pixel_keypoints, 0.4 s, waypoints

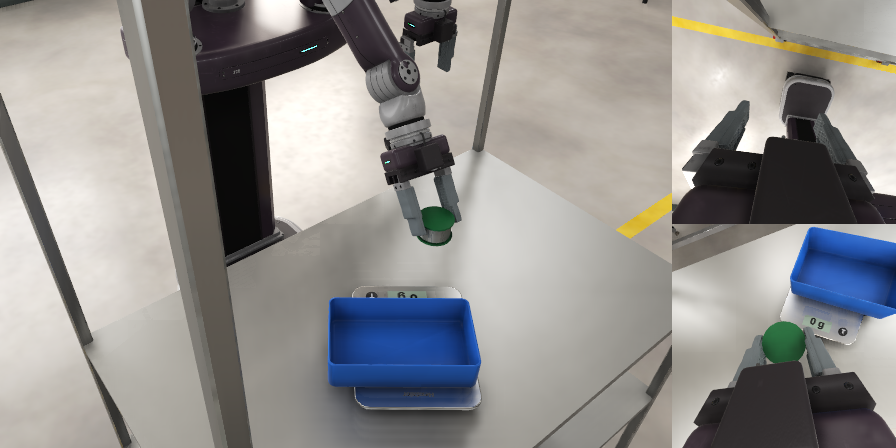R 151 -4 973, 30 95 9, -88 31 -37, 55. L 177 -304 1270, 0 76 65, -80 39 -46, 94. Camera 744, 1 -76 -65

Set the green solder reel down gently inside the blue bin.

R558474382588603364540610385 L594183500
